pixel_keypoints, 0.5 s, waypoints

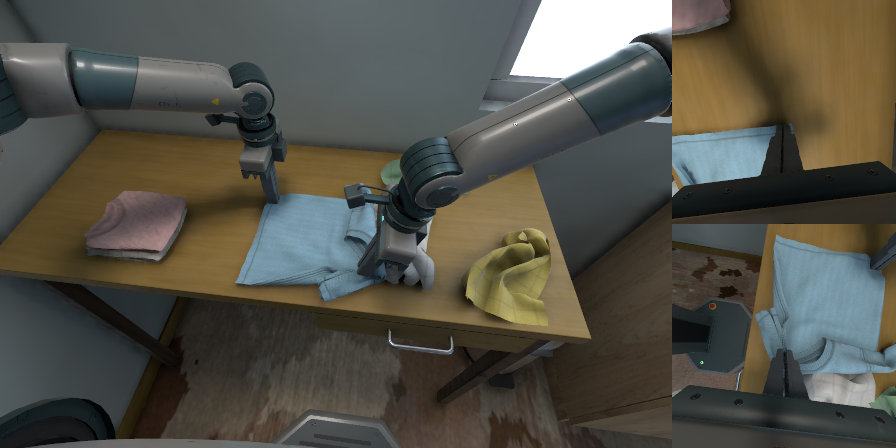R 55 81 616, -26 56 79, 12 -79 60, 4. L -143 -62 746, 0 61 80, 13 -79 60, 1. Base. Head 7 53. Camera 1413, 0 -60 -80

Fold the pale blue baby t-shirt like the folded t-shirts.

R553512500528573497528553503 L427400495438453499435466493 B500500500 E500500
